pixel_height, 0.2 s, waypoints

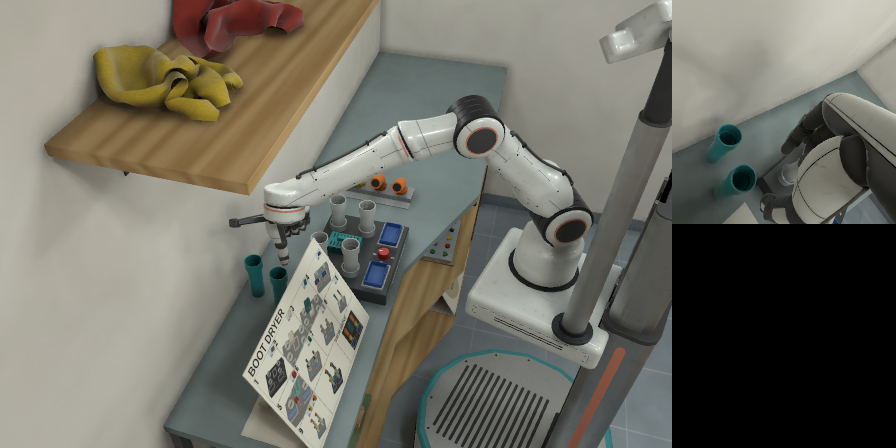R -156 1052 1073, 2 100 0, -13 0 99, 39, tips 21 25 176, 22 109 178, 9 62 105, -14 57 94, -30 56 85. Base. Camera 1283, -1 67 74, 100 2 0

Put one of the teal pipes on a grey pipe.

R277257191500501501500t500500500i500500500m500500499r500501499l500500500 B500500500
